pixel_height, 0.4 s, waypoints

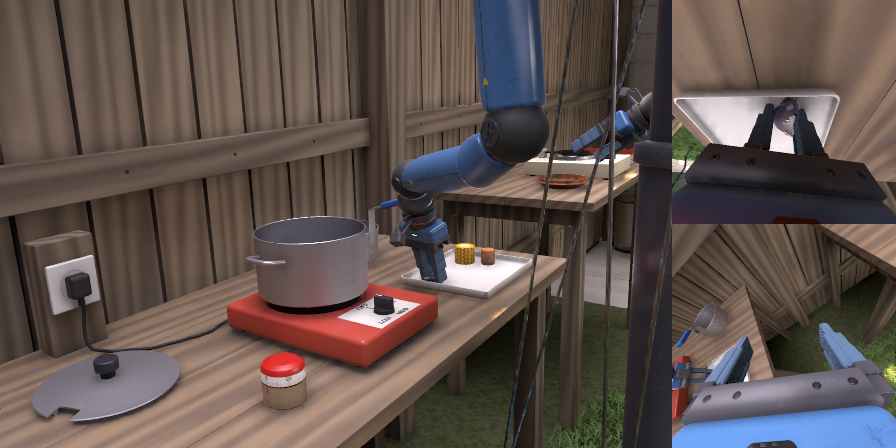R 615 190 1450, -62 57 54, 77 32 55, 94. L 185 400 1191, 21 97 16, -62 0 78, 30. Base. Camera 423, -1 23 97, 100 6 0

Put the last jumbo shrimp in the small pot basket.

R588150233 L433273023500501500496 B500500500
